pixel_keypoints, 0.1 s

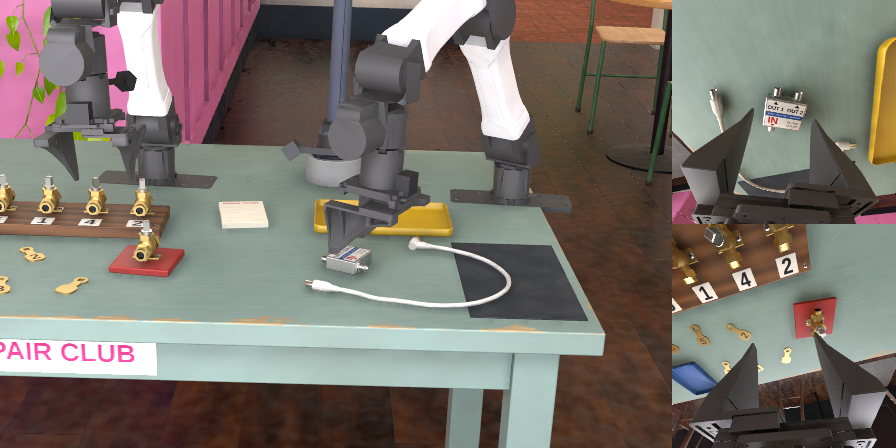R -323 -72 1556, 2 96 28, 100 0 -8, 75. L 15 19 1557, -7 94 35, 48 -27 83, 75. Camera 1390, 3 -94 -34

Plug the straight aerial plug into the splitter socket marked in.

R275298502249428499317424501 L519377490524487492491514492
